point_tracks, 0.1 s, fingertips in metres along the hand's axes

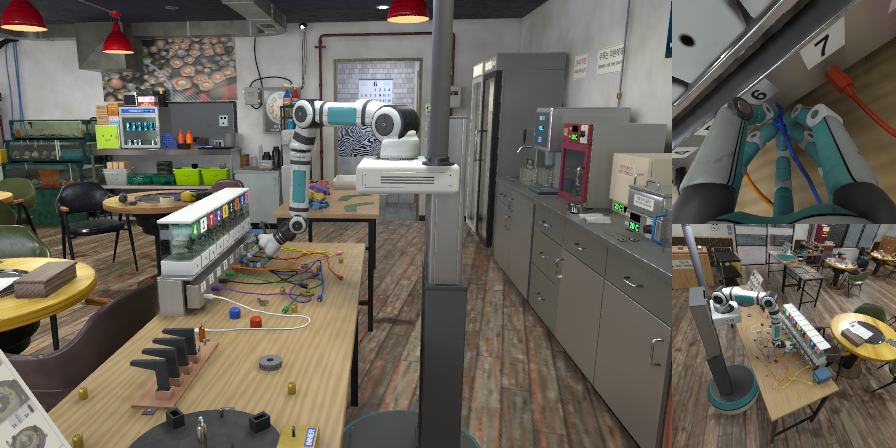R -339 143 1993, -79 58 20, 60 79 11, 12, tips 0 -25 147, 13 -5 144, 6 6 142, -6 7 142, -13 -6 144. Base. Camera 1418, -1 -98 -21
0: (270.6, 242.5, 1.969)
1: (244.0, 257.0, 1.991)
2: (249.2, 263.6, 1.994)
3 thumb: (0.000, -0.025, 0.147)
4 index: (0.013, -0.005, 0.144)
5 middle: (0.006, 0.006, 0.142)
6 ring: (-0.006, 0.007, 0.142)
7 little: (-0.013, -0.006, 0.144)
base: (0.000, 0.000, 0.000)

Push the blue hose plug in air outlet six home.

0: (270.6, 242.5, 1.969)
1: (244.3, 257.4, 1.991)
2: (248.9, 263.2, 1.994)
4 index: (-0.003, 0.001, 0.133)
5 middle: (-0.005, -0.005, 0.131)
6 ring: (0.004, -0.005, 0.132)
7 little: (0.004, 0.001, 0.132)
